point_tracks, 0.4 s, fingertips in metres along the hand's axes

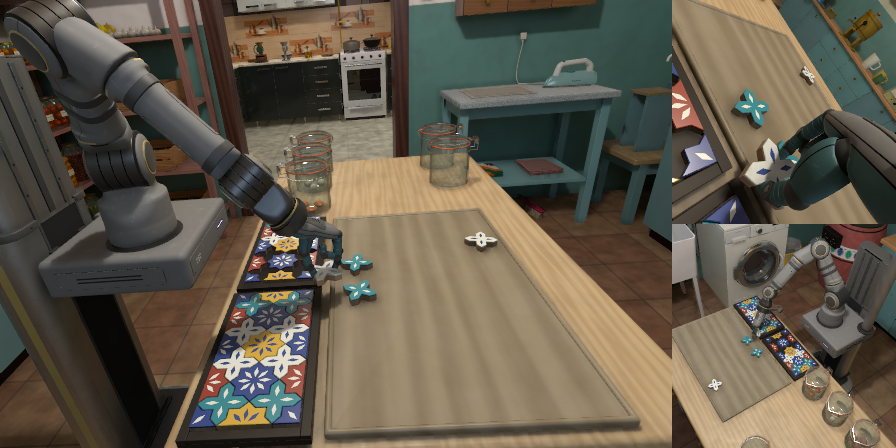R -19 78 699, 9 89 44, 93 -23 28, 17, tips 12 18 104, 13 57 105, 6 38 53. Base. Camera 1223, -8 -89 -44
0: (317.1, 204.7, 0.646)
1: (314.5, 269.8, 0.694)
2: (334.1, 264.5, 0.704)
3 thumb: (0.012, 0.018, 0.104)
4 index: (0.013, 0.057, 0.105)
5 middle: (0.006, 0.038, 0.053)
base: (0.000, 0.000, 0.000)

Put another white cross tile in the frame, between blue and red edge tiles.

0: (297.6, 188.6, 0.739)
1: (300.5, 246.6, 0.787)
2: (309.6, 242.7, 0.798)
3 thumb: (0.013, 0.029, 0.102)
4 index: (0.015, 0.046, 0.102)
5 middle: (0.006, 0.038, 0.054)
